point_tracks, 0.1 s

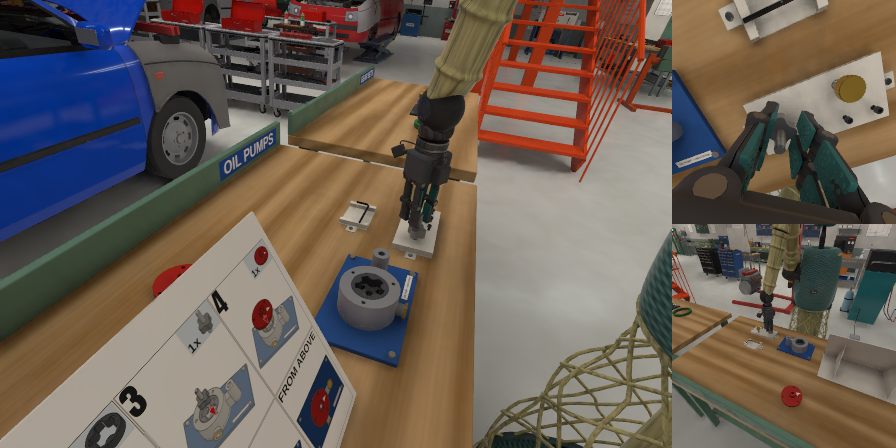R 177 -24 794, -8 83 55, 84 -24 49, 24. Base. Camera 477, 8 -83 -55
0: (426.6, 162.1, 0.729)
1: (407.4, 214.4, 0.783)
2: (422.0, 209.8, 0.805)
base: (0.000, 0.000, 0.000)

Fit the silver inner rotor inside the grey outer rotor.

0: (426.5, 162.1, 0.729)
1: (411.3, 213.1, 0.790)
2: (418.0, 211.1, 0.800)
